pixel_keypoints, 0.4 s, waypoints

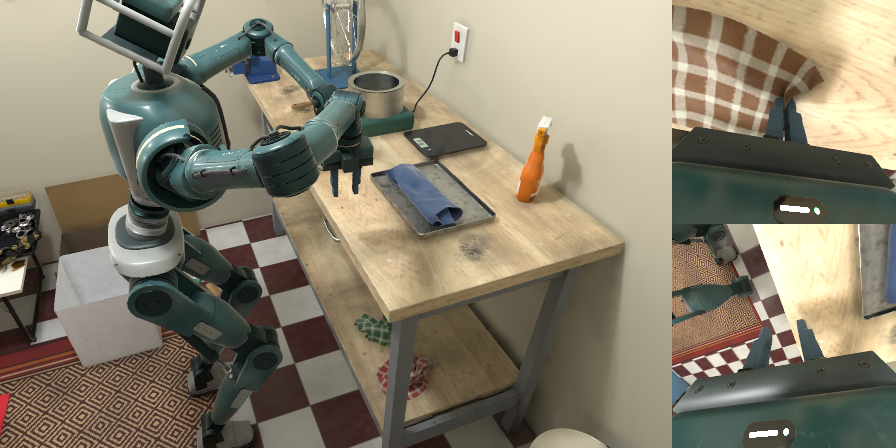R 21 -79 1140, 0 75 66, 97 -15 18, 36. L -13 -181 1471, 6 75 66, 34 61 -72, 5. Base. Camera 1647, -1 -79 -61

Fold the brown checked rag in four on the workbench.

R509380500 L491347501496406496492398501 B500500500
